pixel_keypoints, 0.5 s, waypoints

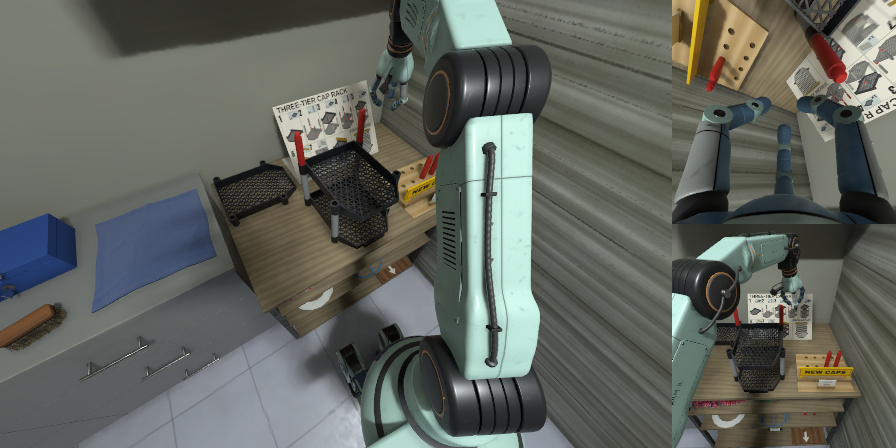R 158 -376 681, 5 29 96, -59 -76 26, 35, tips 0 -25 147, 22 13 147, -22 13 147. Base. Camera 691, 0 -57 -82

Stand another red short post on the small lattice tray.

R600327651594375628582356629t500500500i500500500m500500500
